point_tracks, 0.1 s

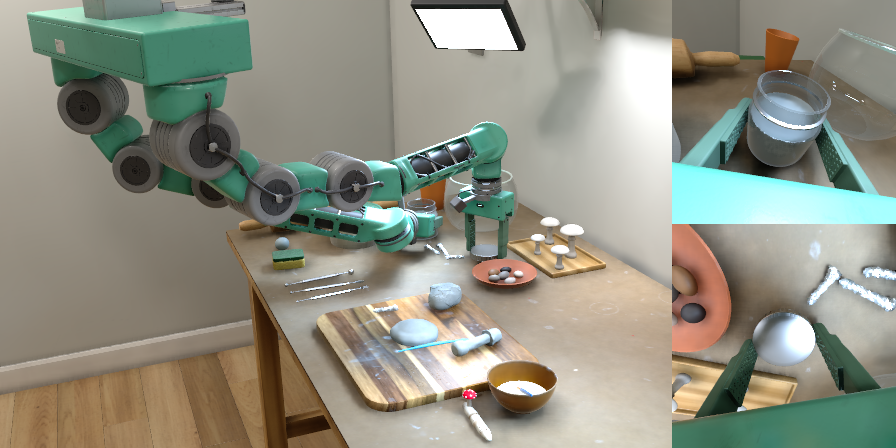R 331 59 1842, 6 94 34, -73 -19 66, 70. L 205 -10 1994, 37 -9 92, 93 7 -36, 77. Base. Camera 719, -6 -94 -34
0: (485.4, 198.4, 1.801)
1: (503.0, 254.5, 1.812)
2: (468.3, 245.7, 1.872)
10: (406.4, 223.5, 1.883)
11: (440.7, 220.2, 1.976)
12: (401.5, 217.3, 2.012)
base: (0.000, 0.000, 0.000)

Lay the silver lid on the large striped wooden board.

0: (485.5, 182.0, 1.782)
1: (501.3, 238.4, 1.796)
2: (469.9, 230.8, 1.850)
10: (406.4, 223.4, 1.883)
11: (438.8, 219.9, 1.978)
12: (403.5, 217.4, 2.010)
